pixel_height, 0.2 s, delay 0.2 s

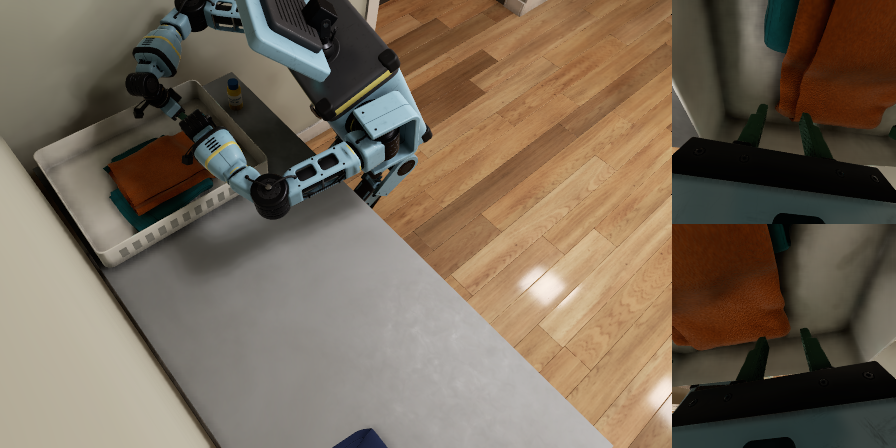R -417 1283 1205, 39 88 26, -65 6 76, 44. L -283 1283 1044, 17 95 27, -64 -11 76, 44. Base. Camera 1367, 5 84 53, 100 -6 0

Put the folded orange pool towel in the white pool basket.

R184115088500500500500 L220154087500500500500 B500500500
